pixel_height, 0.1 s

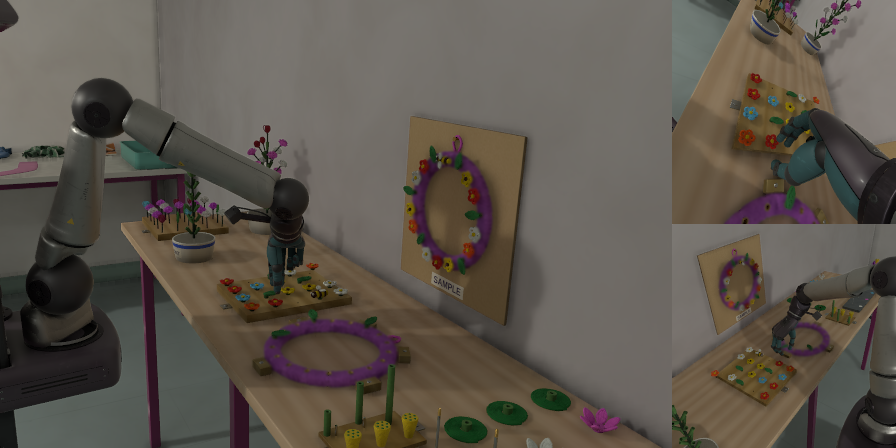R -106 472 1237, 0 100 -1, -11 1 99, 28, tips 15 26 124, 24 68 125, 6 68 125, -10 40 66, -21 39 60. Base. Camera 557, 1 26 96, 100 -3 0

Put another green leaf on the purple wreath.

R276272084501486500499t500500501i500500500m500500500r500500499l500500500 B500500500
